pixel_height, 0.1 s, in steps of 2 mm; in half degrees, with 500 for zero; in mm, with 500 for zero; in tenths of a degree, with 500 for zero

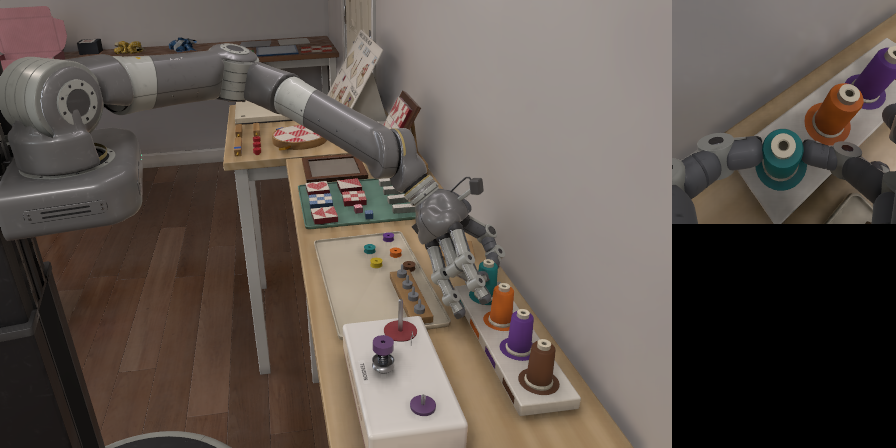R 250 562 883, 60 68 -42, -57 0 -82, 28, tips 0 -28 157, 30 95 176, 0 23 160, -30 94 176. Base. Camera 1485, -2 46 89, 100 4 0

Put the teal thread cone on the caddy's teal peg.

R489273462500500500503t500497500i500500500m500502500r500500500 B500500500
